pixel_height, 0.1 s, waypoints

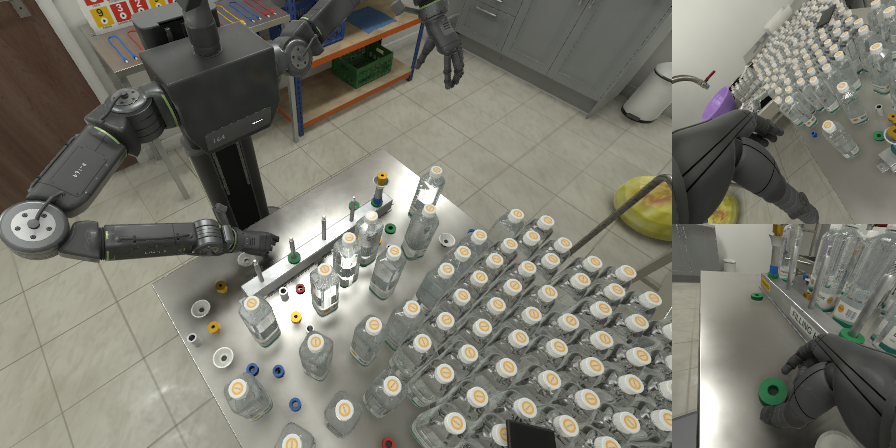R -178 800 500, 5 87 50, 100 0 -9, 28, tips 13 11 105, 12 67 105, 5 36 62, -9 34 55, -18 33 50. L 243 438 741, 0 100 0, -63 0 77, 81, tips 13 10 103, 18 -89 104, 3 -90 105, -11 -90 102, -24 -88 86. Base. Camera 823, 2 82 57, 100 -3 0

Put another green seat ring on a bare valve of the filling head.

R266239012500502500494t500505500i500495500m500500499r500500500l500500500 L433074384500500500500 B500500500
